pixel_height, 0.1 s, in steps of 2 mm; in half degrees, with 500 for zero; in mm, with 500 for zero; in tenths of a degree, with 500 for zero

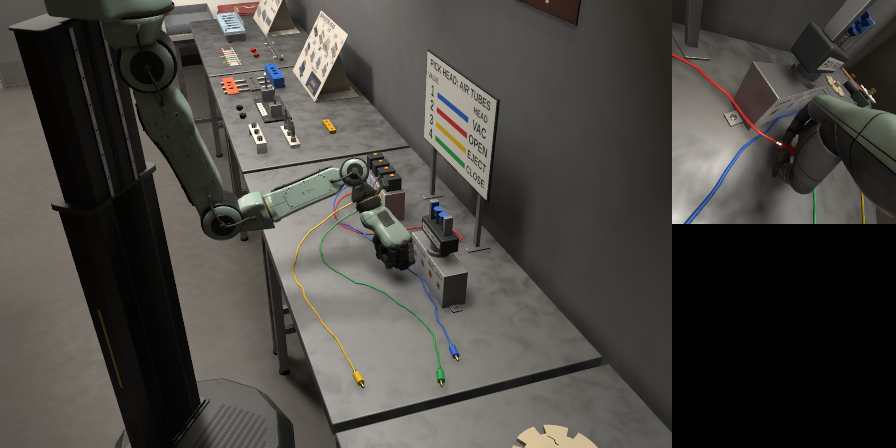R 111 964 1324, -2 100 -5, 67 -2 -74, 1, tips 22 40 128, 25 70 130, 8 52 81, -14 49 73. Base. Camera 1862, -2 53 85, 100 4 0

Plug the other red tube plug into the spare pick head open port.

R392265451500500500499t501509497i502492497m500500497r500501497 B500500500
